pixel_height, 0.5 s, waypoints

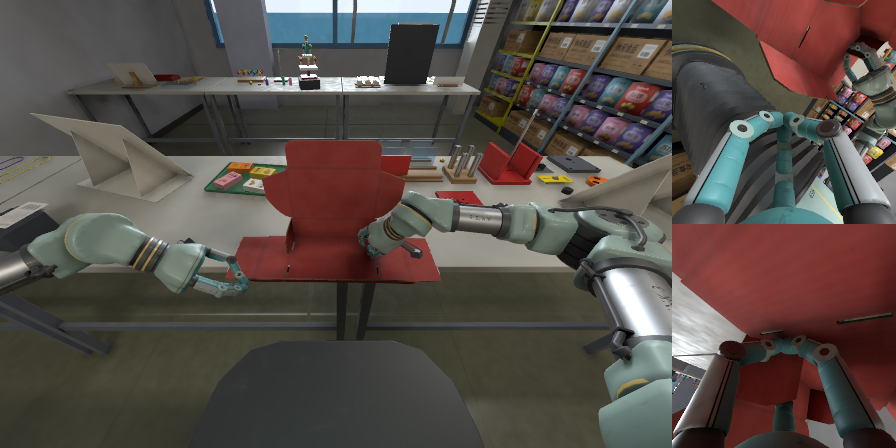R 97 493 439, -26 87 41, -84 0 -54, 0, tips 0 -8 143, 3 1 143, -9 6 145. L -204 419 265, 74 67 6, 32 -43 84, 0, tips 0 7 146, 6 -5 147, -7 -4 147. Base. Head 0 42. Camera 507, 0 68 74, 100 0 0

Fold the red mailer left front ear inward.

R368250000497499500534t500524484i470484470m533481469 L251291029498502500500t500496499i495502497m505502497 B500500500
